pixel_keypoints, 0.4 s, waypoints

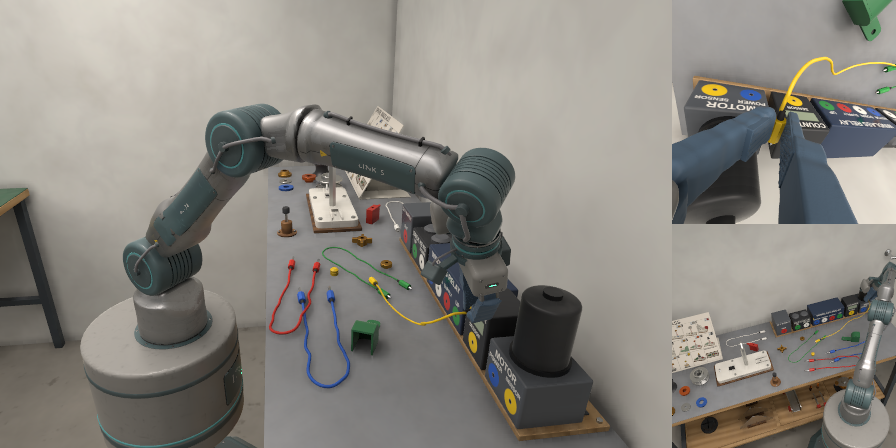R 223 131 743, 19 71 68, -14 -66 74, 11. Base. Camera 586, 0 -92 -40

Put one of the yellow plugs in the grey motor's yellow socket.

R637656468638732473633710469 B500500500
